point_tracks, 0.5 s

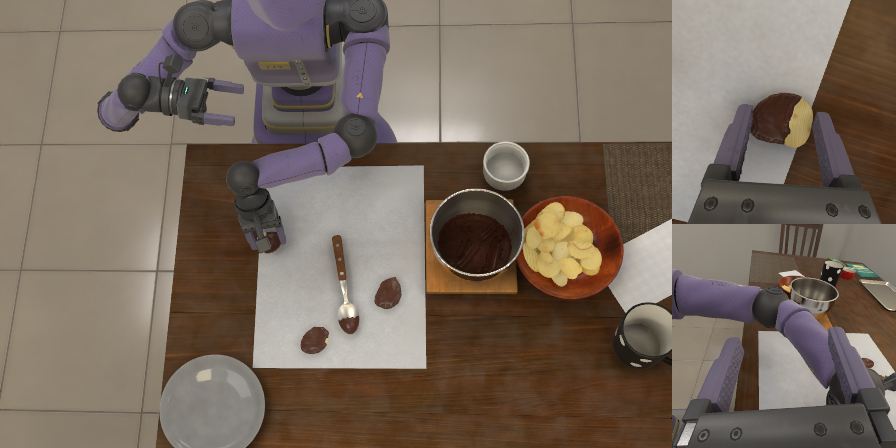R -185 -214 1689, 99 13 -7, -15 80 -59, 68. L -134 32 1863, 19 65 74, -98 19 9, 48. Camera 1762, -8 -36 -93
0: (165.9, 94.9, 1.697)
1: (236.7, 85.8, 1.715)
2: (226.3, 121.5, 1.664)
10: (250.9, 198.6, 1.774)
11: (249.9, 242.4, 1.866)
12: (283.6, 236.0, 1.859)

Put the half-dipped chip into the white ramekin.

0: (166.0, 95.0, 1.697)
1: (236.7, 86.0, 1.715)
2: (226.3, 121.6, 1.664)
10: (250.0, 197.2, 1.766)
11: (249.2, 241.3, 1.858)
12: (282.8, 234.7, 1.851)
